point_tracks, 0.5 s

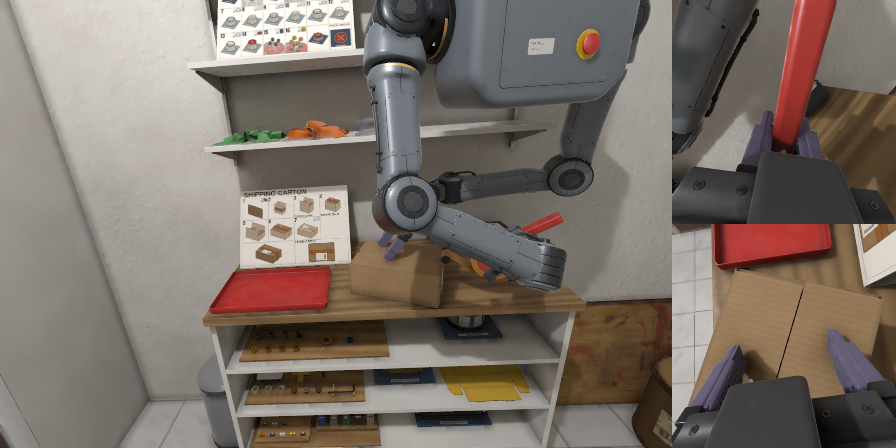R 157 77 1002, -53 81 26, -4 -34 94, 93. L 479 30 850, 37 -31 87, 57 82 6, 26. Base. Camera 545, -7 -94 -34
0: (407.3, 216.6, 0.970)
1: (388.5, 255.4, 0.949)
2: (381.6, 240.7, 1.055)
10: (520.9, 251.9, 0.745)
11: (519.2, 241.3, 0.851)
12: (510.0, 227.1, 0.849)
base: (0.000, 0.000, 0.000)

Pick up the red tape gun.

0: (408.3, 218.8, 0.972)
1: (389.9, 257.8, 0.950)
2: (383.0, 242.8, 1.057)
10: (497.1, 232.9, 0.752)
11: (497.3, 220.0, 0.855)
12: (491.3, 215.2, 0.857)
